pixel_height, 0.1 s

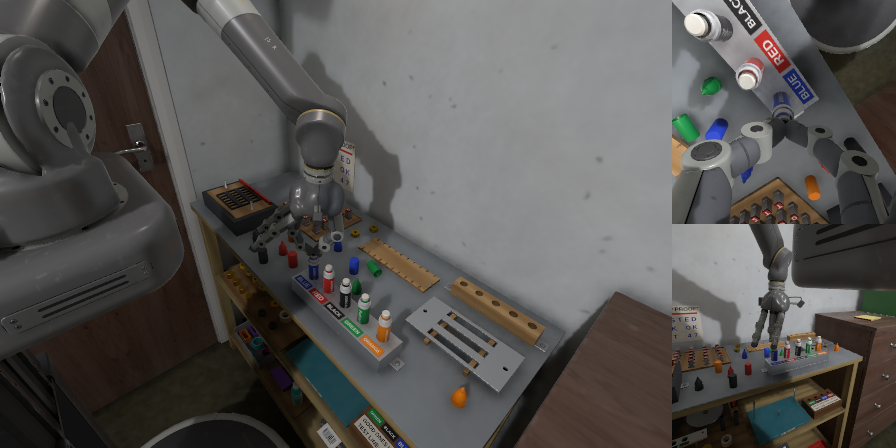R -41 456 589, -7 100 1, -100 -7 0, 0, tips 0 -10 176, 30 126 155, 0 10 177, -30 126 155. Base. Camera 584, 1 55 83, 100 -2 0

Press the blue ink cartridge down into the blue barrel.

R312245132499500500500t500500498i500500500m500500499r500500500 B500500500
